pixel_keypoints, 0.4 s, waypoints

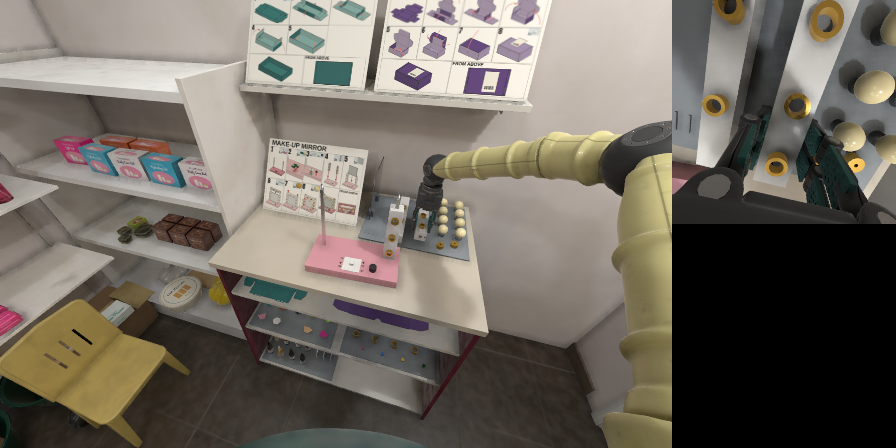R 323 0 982, 0 78 63, 95 20 -24, 39. Base. Camera 677, 0 -78 -63

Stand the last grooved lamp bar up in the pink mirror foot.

R582418344571450388578452400 B500500500
